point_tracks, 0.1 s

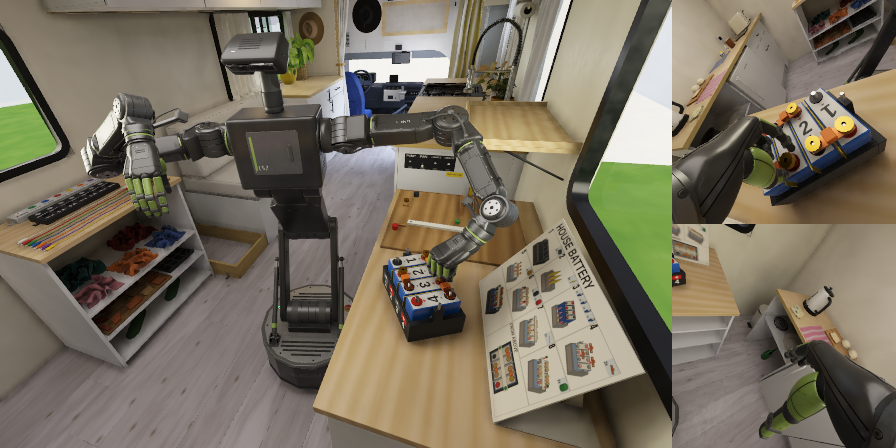R -422 -61 753, 6 83 56, 32 51 -79, 96, tips 15 -12 123, 21 106 124, 4 106 125, -13 107 122, -28 104 102. L 285 138 820, 7 82 56, 99 -14 9, 7, tips 1 -32 124, 28 -63 126, 6 -45 68, -10 -41 62, -22 -40 56. Base. Camera 726, -7 -83 -56
0: (144.7, 152.0, 0.686)
1: (167.0, 188.5, 0.799)
2: (161.3, 209.6, 0.707)
3: (0.015, -0.012, 0.123)
4: (0.021, 0.106, 0.124)
5: (0.004, 0.106, 0.125)
6: (-0.013, 0.107, 0.122)
7: (-0.028, 0.104, 0.102)
10: (447.2, 238.7, 0.752)
11: (445.7, 273.3, 0.821)
12: (436.1, 274.8, 0.819)
13: (0.001, -0.032, 0.124)
14: (0.028, -0.063, 0.126)
15: (0.006, -0.045, 0.068)
16: (-0.010, -0.041, 0.062)
17: (-0.022, -0.040, 0.056)
base: (0.000, 0.000, 0.000)

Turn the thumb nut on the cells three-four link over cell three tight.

10: (447.2, 238.7, 0.752)
11: (447.1, 273.0, 0.821)
12: (434.5, 275.0, 0.818)
13: (0.014, -0.026, 0.124)
14: (0.015, -0.069, 0.126)
17: (-0.021, -0.040, 0.056)
